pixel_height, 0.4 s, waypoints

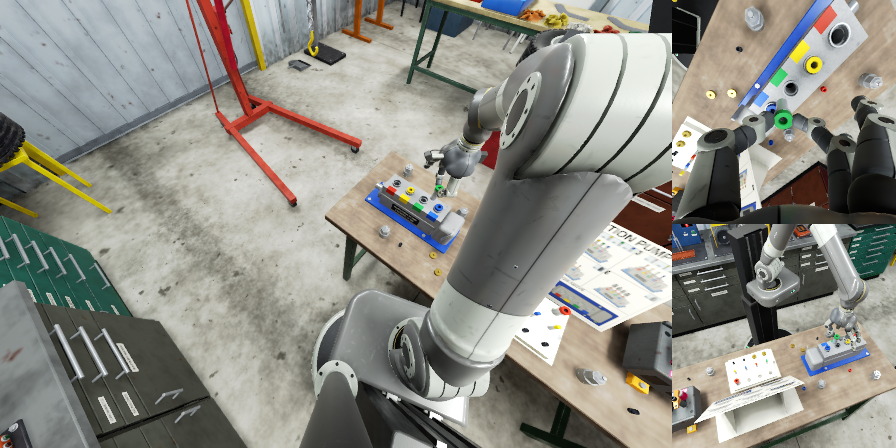R 348 589 472, 0 100 2, 6 -2 100, 21, tips 0 -24 175, 30 96 176, 0 20 177, -30 94 176. Base. Camera 820, 0 87 49, 100 0 0

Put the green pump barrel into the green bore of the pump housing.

R431185210500504500485t500510497i500500500m500486495r500500500 B500500500
